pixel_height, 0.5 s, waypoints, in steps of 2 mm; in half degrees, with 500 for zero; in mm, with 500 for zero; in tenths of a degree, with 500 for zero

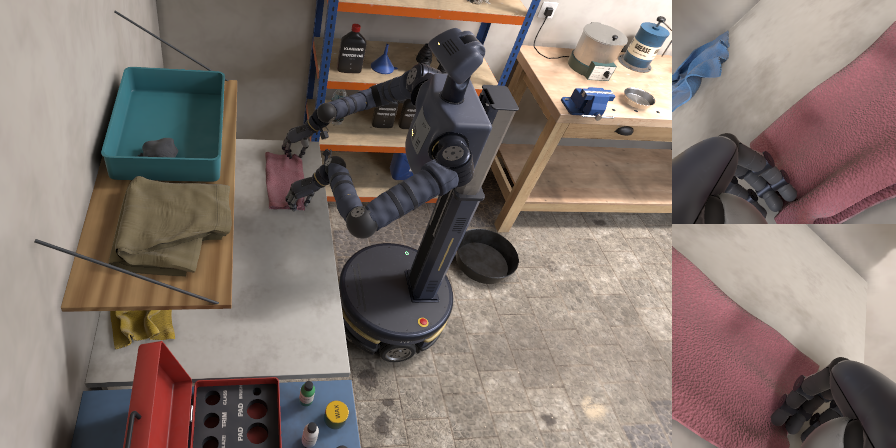R 21 1380 1627, 0 100 0, -99 0 -14, 26, tips 15 26 124, 21 67 125, 4 68 125, -13 65 122, -28 71 110. L 51 1381 1364, 1 100 0, 100 -1 8, 26, tips 15 -26 124, 21 -68 126, 4 -67 125, -13 -65 122, -28 -70 110. Base. Camera 2204, 10 73 68, 99 -13 0

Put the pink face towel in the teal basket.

R296154412500500500507t500496500i500504500m500502500r500505500l500502500 L301202411500500500506t500503500i500496500m500496500r501494500l500498500 B500500500
